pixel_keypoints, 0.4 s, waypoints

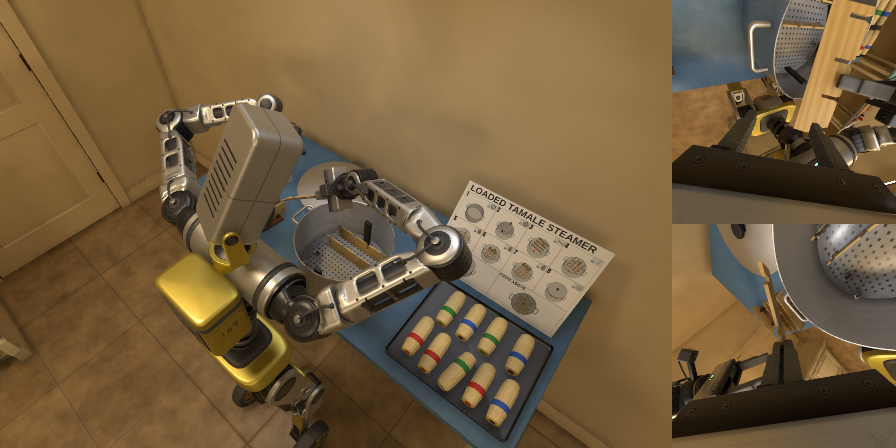R -44 -82 1106, -51 8 85, 14 99 -1, 3. L -152 -128 1130, 16 97 17, 55 5 -83, 73. Base. Camera 1109, -2 -64 -77

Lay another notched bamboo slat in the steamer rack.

R506445500483451500484459500 L437366505451429559436412542 B500500500
